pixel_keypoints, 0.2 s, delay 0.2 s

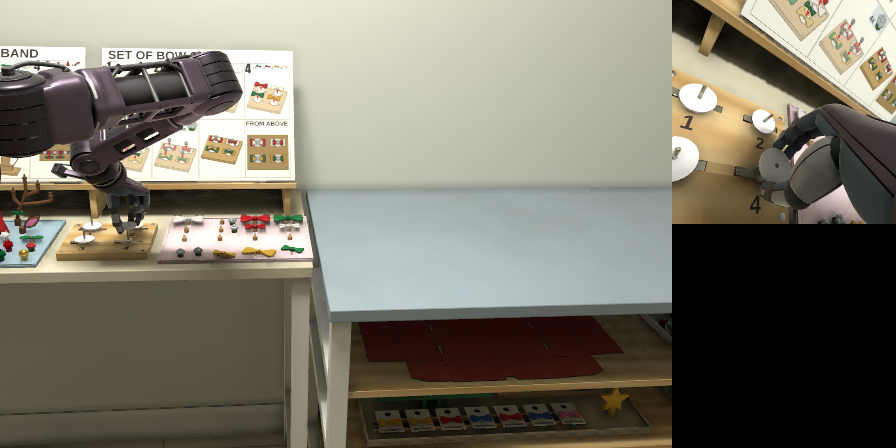R -411 -1 1333, -2 92 40, 33 -37 87, 32, tips 12 16 104, 20 60 106, 5 60 105, -9 34 51, -18 34 46. Base. Camera 578, 3 -92 -38

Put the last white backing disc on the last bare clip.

R286417503288508508299498498t500504500i499496499m500499500r500500500l500500500 B500500500
